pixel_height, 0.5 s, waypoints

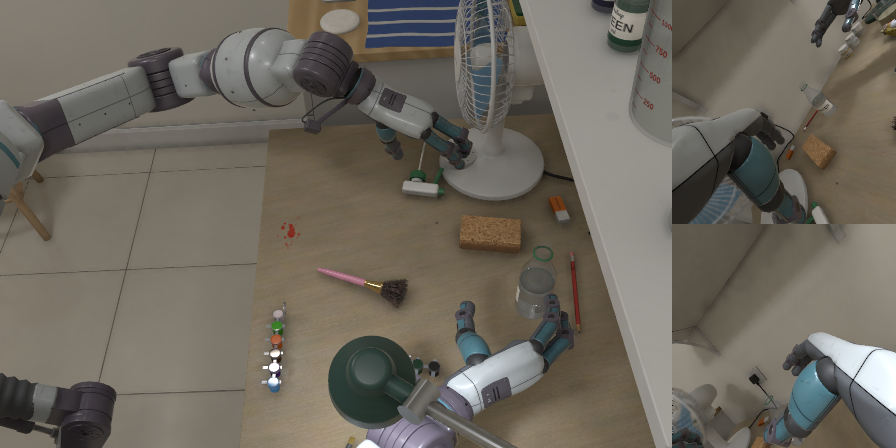R 179 863 595, 20 23 95, 97 -20 -15, 94, tips 21 1 154, 30 115 154, 6 115 154. L 95 900 963, 36 92 16, -85 26 46, 104, tips 21 4 154, 30 -120 155, 6 -120 154. Camera 1062, -6 74 67, 100 7 0

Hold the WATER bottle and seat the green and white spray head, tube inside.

R527303164493494511501t500499500m500500500 L426155149511492512501t500500500i500500500m500500500
